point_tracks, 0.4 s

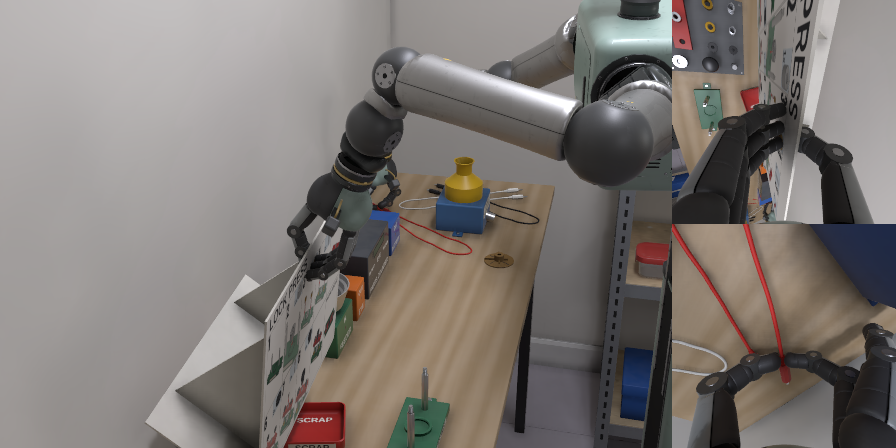R 103 -35 2380, -2 85 52, -88 23 -42, 2, tips 0 -12 129, 23 90 139, 0 8 130, -23 96 135. L -34 54 1373, -36 78 50, -90 -44 3, 0, tips 0 10 145, 23 -6 146, 0 -6 146, -23 -6 146. Base. Camera 1056, -4 -90 -44
0: (378.1, 166.7, 2.318)
1: (379.7, 207.9, 2.385)
2: (372.0, 210.0, 2.376)
3: (0.000, -0.012, 0.129)
4: (0.023, 0.090, 0.139)
5: (0.000, 0.008, 0.130)
6: (-0.023, 0.096, 0.135)
10: (342.1, 194.4, 1.312)
11: (305.4, 257.4, 1.373)
12: (317.8, 263.5, 1.372)
13: (0.000, 0.010, 0.145)
14: (0.023, -0.006, 0.146)
15: (0.000, -0.006, 0.146)
16: (-0.023, -0.006, 0.146)
base: (0.000, 0.000, 0.000)

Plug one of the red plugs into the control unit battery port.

0: (396.0, 141.8, 2.314)
1: (392.3, 181.9, 2.388)
2: (386.0, 183.7, 2.378)
3: (0.000, -0.006, 0.126)
4: (0.023, 0.084, 0.142)
5: (0.000, -0.001, 0.125)
6: (-0.023, 0.090, 0.139)
10: (342.9, 193.7, 1.312)
11: (305.8, 256.6, 1.373)
12: (318.2, 262.7, 1.372)
13: (0.000, -0.013, 0.131)
14: (0.023, 0.006, 0.140)
15: (0.000, 0.006, 0.140)
16: (-0.023, 0.006, 0.140)
